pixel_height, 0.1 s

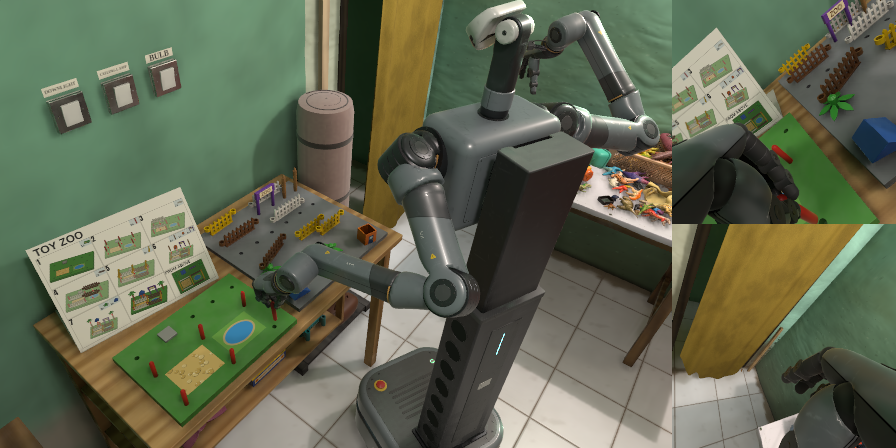R 617 622 1475, 1 100 0, -9 0 100, 96, tips 17 -13 122, 29 106 123, 6 107 125, -18 107 121. L -135 990 867, -1 100 0, 75 1 -66, 1, tips 18 -37 123, 24 -53 124, 6 -57 125, -14 -43 57. Base. Camera 1107, 2 64 77, 100 -3 0

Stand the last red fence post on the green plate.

R525081485t500500500 L273305104500499500499t499493498i500501499m500508496r500501500 B500500500
